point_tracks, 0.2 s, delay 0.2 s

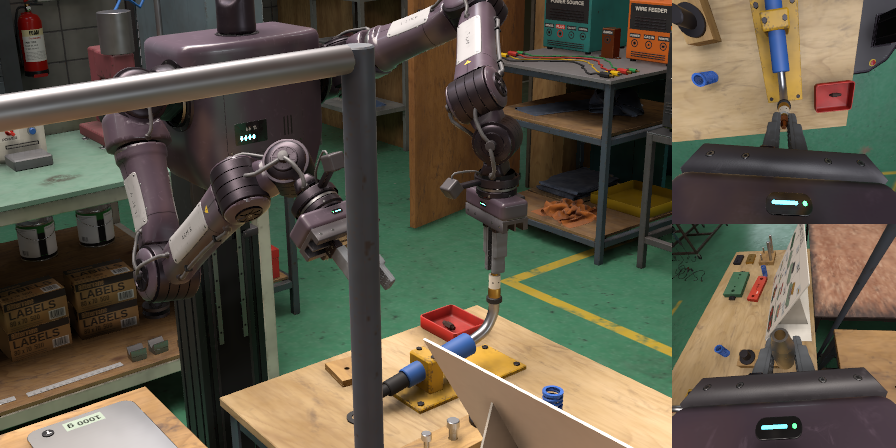R 52 77 1202, 56 74 -37, -74 25 -62, 25. L 258 65 1488, 4 94 34, -39 -30 87, 10. Base. Camera 756, -4 -94 -34
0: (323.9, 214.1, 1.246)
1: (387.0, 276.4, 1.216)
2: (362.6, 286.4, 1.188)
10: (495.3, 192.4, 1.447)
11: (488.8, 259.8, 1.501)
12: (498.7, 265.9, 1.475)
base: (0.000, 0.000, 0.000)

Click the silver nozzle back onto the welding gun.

0: (323.8, 213.8, 1.246)
1: (380.3, 278.8, 1.208)
2: (369.4, 283.3, 1.196)
10: (495.5, 192.1, 1.448)
11: (490.6, 257.9, 1.507)
12: (497.9, 267.0, 1.470)
